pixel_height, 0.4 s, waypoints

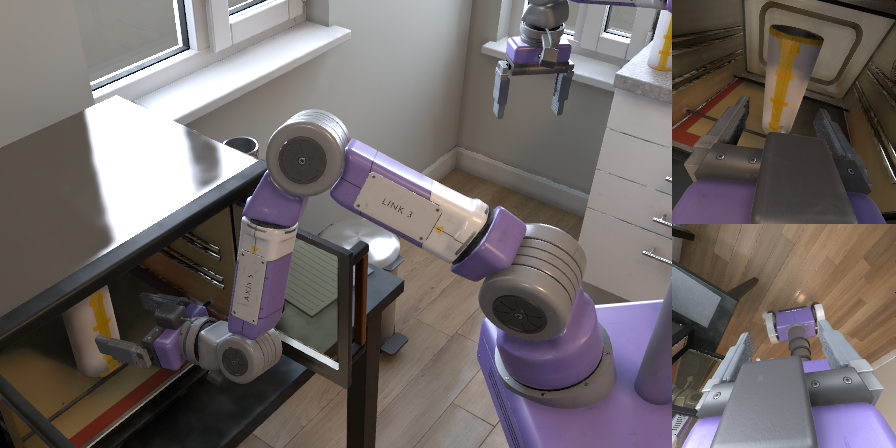R 334 622 1169, 0 100 0, 99 0 11, 94. L -316 808 828, -88 17 44, 44 0 90, 94. Camera 980, 0 60 80, 100 0 0

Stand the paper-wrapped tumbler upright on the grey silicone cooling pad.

R527106357 L079303169500499500500
